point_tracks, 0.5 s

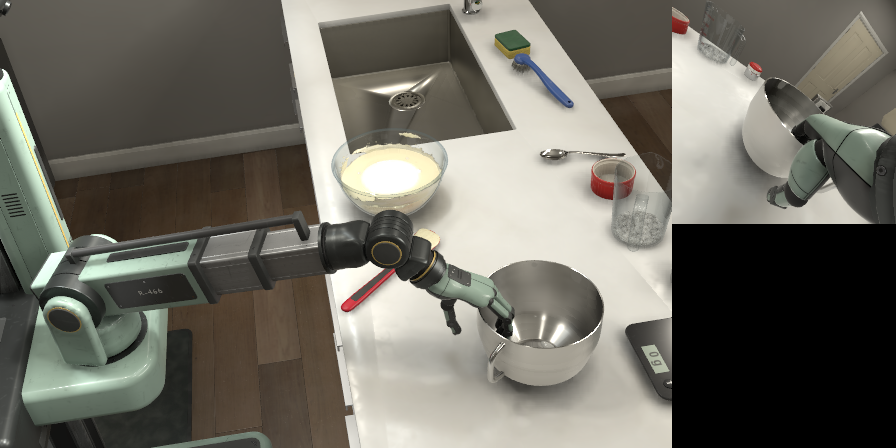R 235 171 1413, 21 81 54, 97 -9 -25, 56, tips 15 13 124, 21 83 125, 4 84 125, -13 93 122. Camera 1150, -9 -76 -64
0: (466.9, 268.8, 1.348)
1: (453.3, 326.6, 1.423)
2: (499.0, 324.0, 1.404)
3: (0.015, 0.013, 0.124)
4: (0.021, 0.083, 0.125)
5: (0.004, 0.084, 0.125)
6: (-0.013, 0.093, 0.122)

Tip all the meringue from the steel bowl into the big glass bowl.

0: (444.2, 220.0, 1.285)
1: (440.8, 284.1, 1.363)
2: (497.5, 271.7, 1.330)
3: (0.015, 0.003, 0.124)
4: (0.021, 0.092, 0.125)
5: (0.004, 0.091, 0.125)
6: (-0.013, 0.100, 0.122)
